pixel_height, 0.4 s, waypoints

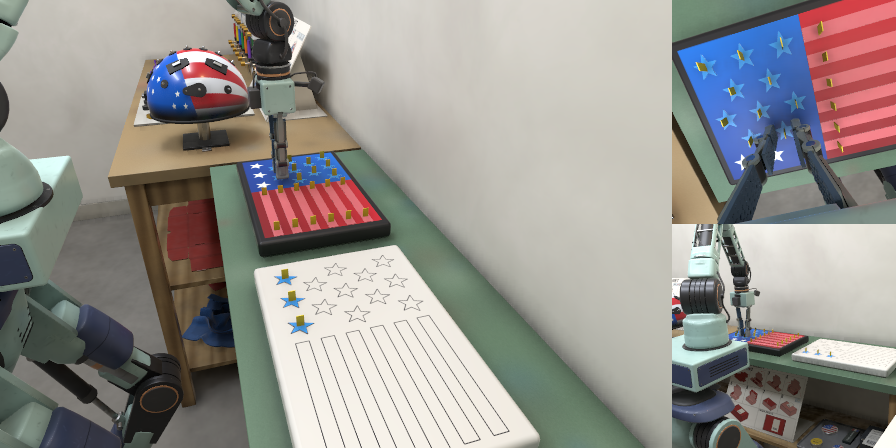R -121 383 910, 0 100 0, 28 0 -96, 24. Base. Camera 442, -1 50 87, 100 1 0

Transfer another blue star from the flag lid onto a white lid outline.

R279165058500501500476 B500500500
